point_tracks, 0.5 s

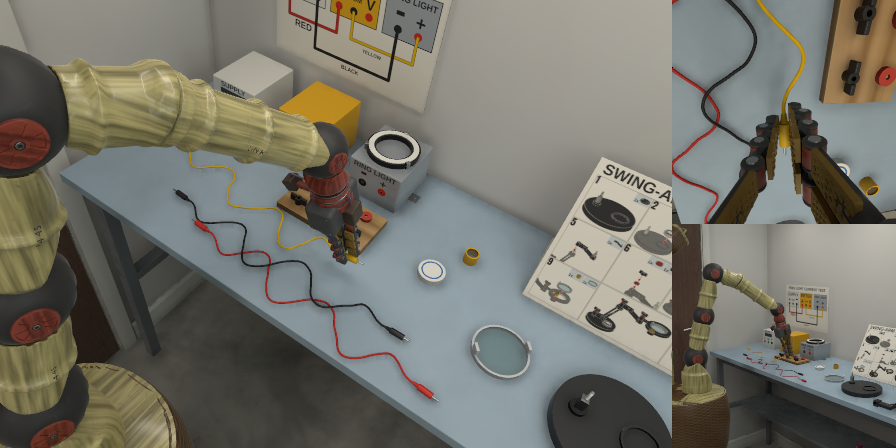R 15 52 992, 13 58 81, 49 -75 45, 10. Base. Camera 843, 9 -67 -74
0: (334.4, 212.9, 0.895)
1: (339.1, 256.7, 0.985)
2: (346.8, 244.5, 0.999)
base: (0.000, 0.000, 0.000)

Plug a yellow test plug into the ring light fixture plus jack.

0: (328.1, 192.8, 0.885)
1: (345.1, 229.0, 0.983)
2: (346.5, 219.4, 0.992)
